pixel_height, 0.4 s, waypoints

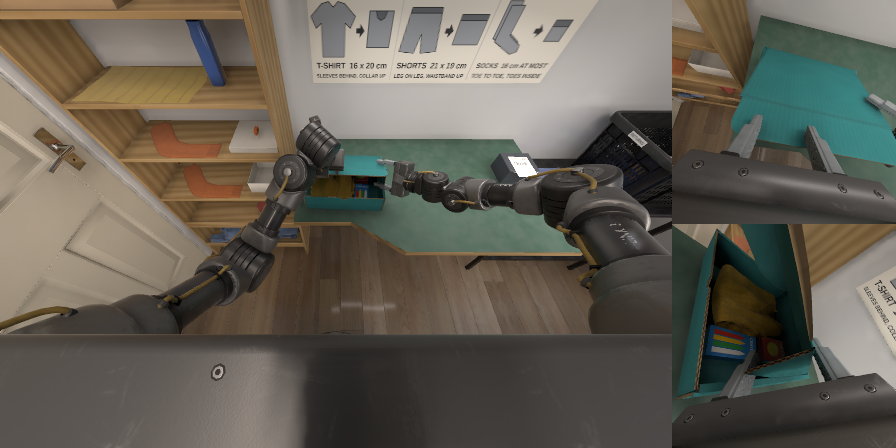R 155 581 589, -68 36 64, 3 -86 51, 71. L -32 485 513, 3 83 55, 100 0 -5, 59. Base. Head 0 57. Camera 711, 0 84 54, 100 0 0

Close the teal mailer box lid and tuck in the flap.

R378172130500500500499 L324173210508500500500
